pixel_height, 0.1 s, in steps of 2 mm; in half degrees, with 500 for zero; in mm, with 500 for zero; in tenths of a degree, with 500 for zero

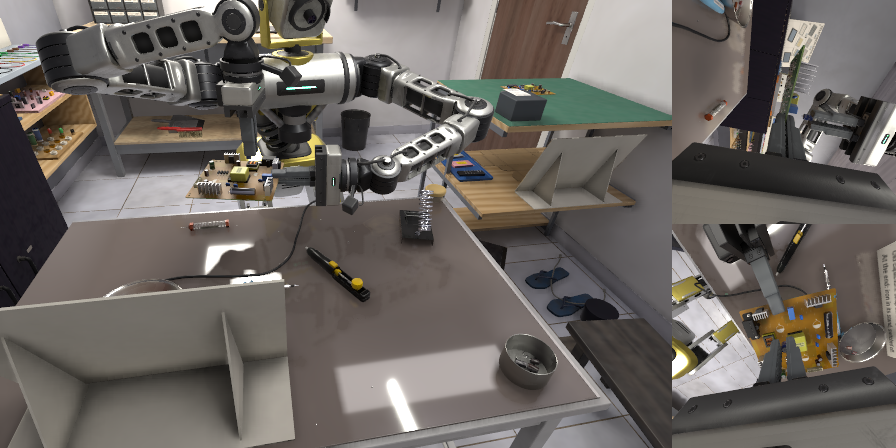R -148 283 652, 0 100 0, -3 0 -100, 8. L -102 342 651, -99 0 -10, 0 -100 0, 1. Base. Camera 1242, 2 57 82, 100 -3 0

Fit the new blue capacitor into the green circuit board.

R257152473500500500492 L276176450500500500499 B500500500
